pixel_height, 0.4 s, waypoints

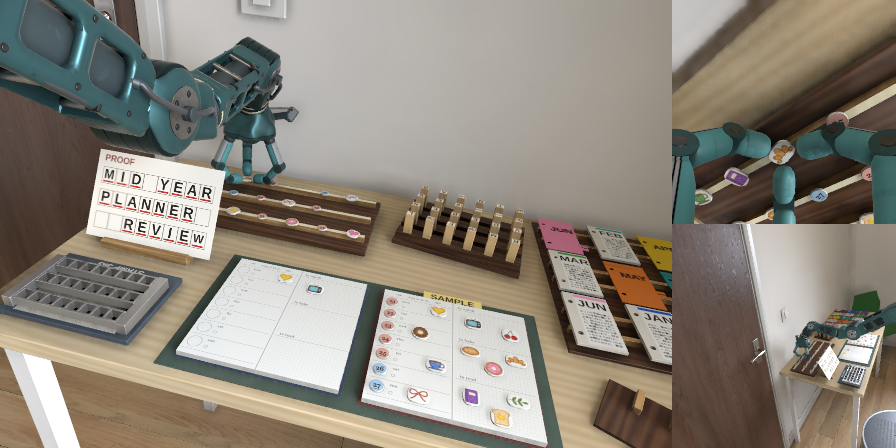R -136 388 782, -5 100 2, 19 3 -98, 25, tips 0 -21 137, 18 10 136, -18 10 137. Base. Camera 410, 4 51 86, 100 -8 0

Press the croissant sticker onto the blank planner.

R246180021500500500490t500506499i495497499m506497498 B500500500
